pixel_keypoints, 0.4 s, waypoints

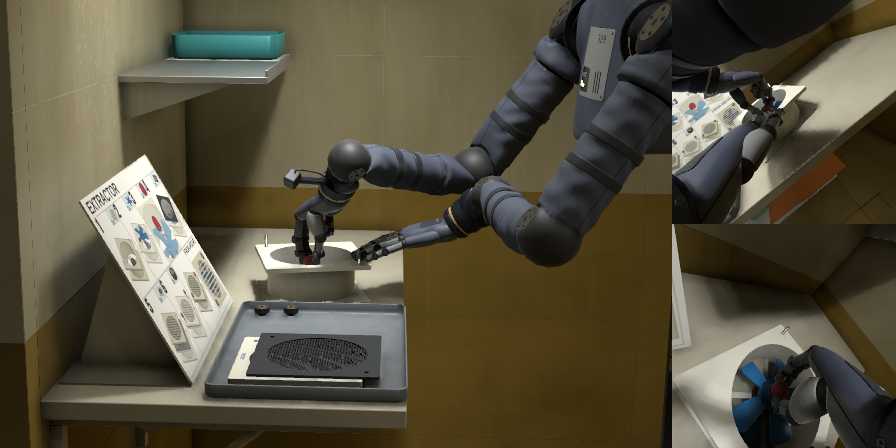R -45 63 2046, -1 98 22, -51 -19 84, 20, tips 15 30 124, 24 63 126, 6 65 125, -10 43 56, -22 42 51. L 134 98 2027, -21 91 35, 95 28 -16, 30, tips 56 -104 74, 26 -143 97, 4 -154 102, -18 -145 97, -40 -123 85. Camera 563, 1 -98 -21

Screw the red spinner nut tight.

R474455501479554502469548499t500499500i500501500m500501500r500500500l501500500 L586496501582591501564584500i500500500m500513512r499507507l500500500
